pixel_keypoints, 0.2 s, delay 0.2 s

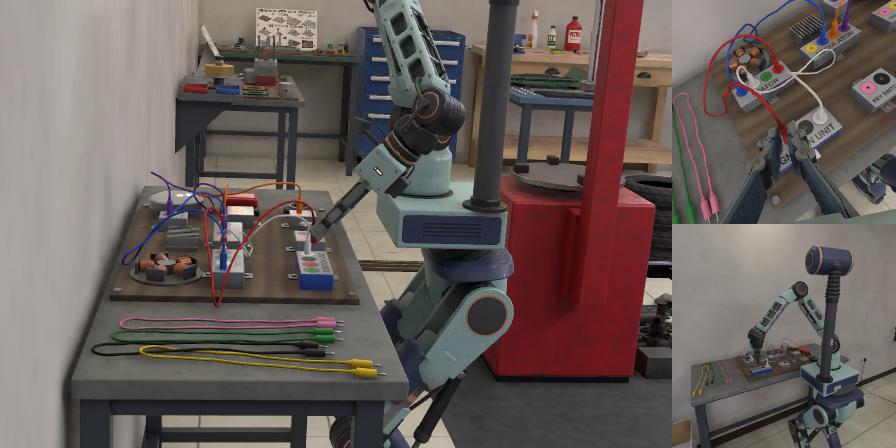R -22 5 1690, -67 66 33, 25 -22 94, 11. Base. Camera 548, 5 -97 -25

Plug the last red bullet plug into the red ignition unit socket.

R536452504485521507488516501 B500500500
